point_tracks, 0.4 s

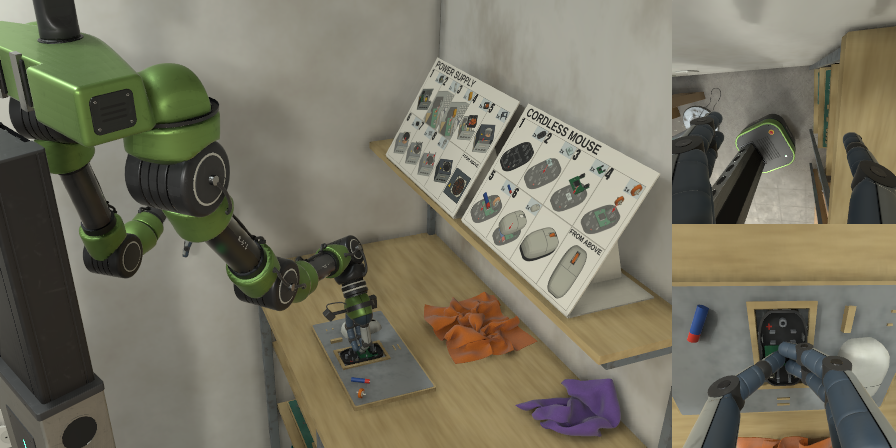R 59 294 1793, 6 87 50, -40 -44 81, 0, tips 0 -8 145, 12 3 145, -12 8 147. L -337 71 2031, -8 89 44, 98 0 18, 126, tips 0 75 145, 12 -74 147, -12 -74 147. Camera 1972, -3 -89 -46
0: (357.2, 304.4, 1.733)
1: (361.2, 346.9, 1.784)
2: (357.7, 342.2, 1.801)
3: (0.000, -0.008, 0.145)
4: (0.012, 0.003, 0.145)
5: (-0.012, 0.008, 0.147)
10: (212.4, 209.6, 1.979)
11: (239.0, 248.8, 2.044)
12: (185.1, 249.2, 2.019)
13: (0.000, 0.075, 0.145)
14: (0.012, -0.074, 0.147)
15: (-0.012, -0.074, 0.147)

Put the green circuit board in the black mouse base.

0: (357.3, 304.5, 1.733)
1: (362.3, 348.3, 1.780)
2: (356.8, 341.0, 1.805)
3: (0.000, -0.015, 0.146)
4: (0.012, 0.013, 0.147)
5: (-0.012, 0.014, 0.146)
10: (212.4, 209.6, 1.978)
11: (239.0, 248.8, 2.044)
12: (185.1, 249.2, 2.019)
